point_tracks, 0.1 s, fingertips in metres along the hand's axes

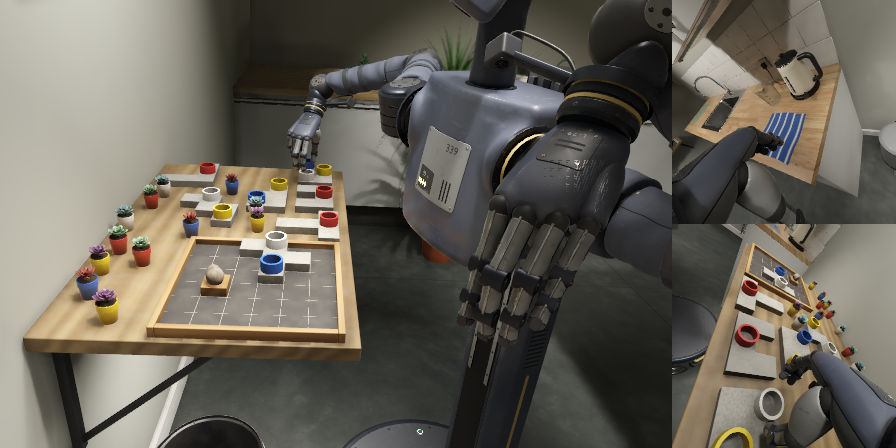R -83 -175 1472, -6 90 43, -42 36 -83, 60, tips 15 10 124, 24 84 125, 6 84 125, -10 41 66, -22 39 59. L 143 51 423, -6 90 43, 68 -28 68, 96, tips 15 12 123, 21 -106 124, 4 -106 125, -13 -107 122, -28 -104 102. Camera 1410, 6 -90 -43
0: (307.8, 120.0, 1.421)
1: (312.4, 158.0, 1.506)
2: (299.5, 165.3, 1.439)
3 thumb: (0.015, 0.010, 0.124)
4 index: (0.024, 0.084, 0.125)
5 middle: (0.006, 0.084, 0.125)
6 ring: (-0.010, 0.041, 0.066)
7 little: (-0.022, 0.039, 0.059)
10: (543.6, 144.1, 0.372)
11: (537.7, 262.3, 0.463)
12: (474.1, 313.7, 0.384)
13 thumb: (0.015, 0.012, 0.123)
14 index: (0.021, -0.106, 0.124)
15 middle: (0.004, -0.106, 0.125)
16 ring: (-0.013, -0.107, 0.122)
17 little: (-0.028, -0.104, 0.102)

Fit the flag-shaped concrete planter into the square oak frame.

0: (307.9, 120.8, 1.424)
1: (312.6, 158.5, 1.509)
2: (299.6, 166.1, 1.442)
3 thumb: (0.015, 0.009, 0.124)
5 middle: (0.006, 0.085, 0.125)
6 ring: (-0.010, 0.041, 0.065)
7 little: (-0.021, 0.039, 0.059)
10: (543.4, 144.4, 0.372)
11: (537.6, 262.5, 0.463)
12: (474.0, 314.0, 0.383)
